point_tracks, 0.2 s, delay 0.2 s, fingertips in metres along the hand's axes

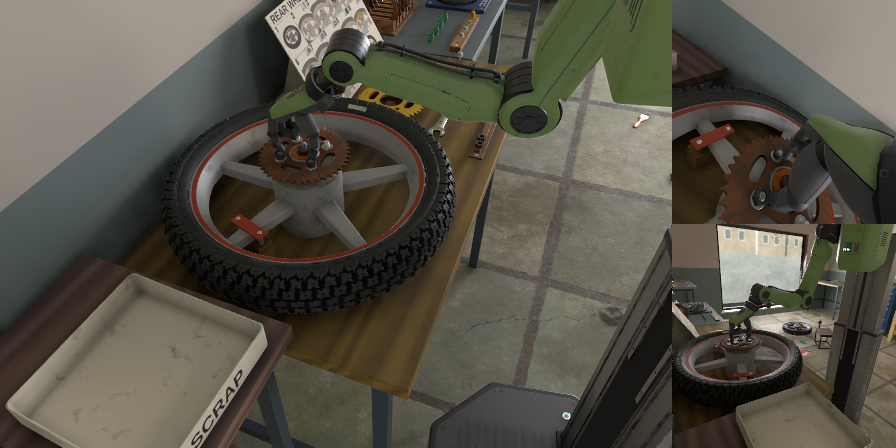R -75 -134 1005, 5 72 69, -91 -25 33, 31, tips 14 14 124, 14 77 125, 7 43 74, -10 40 66. Base. Camera 777, -6 -71 -70
0: (287.0, 92.1, 0.922)
1: (306.8, 152.9, 0.997)
2: (282.1, 147.1, 1.014)
3 thumb: (0.014, 0.014, 0.124)
4 index: (0.014, 0.077, 0.125)
5 middle: (0.007, 0.043, 0.074)
6 ring: (-0.010, 0.040, 0.066)
base: (0.000, 0.000, 0.000)

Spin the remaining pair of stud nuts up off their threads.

0: (283.7, 96.2, 0.913)
1: (302.6, 158.6, 0.985)
2: (277.8, 152.5, 1.002)
3 thumb: (0.016, 0.015, 0.124)
4 index: (0.015, 0.079, 0.125)
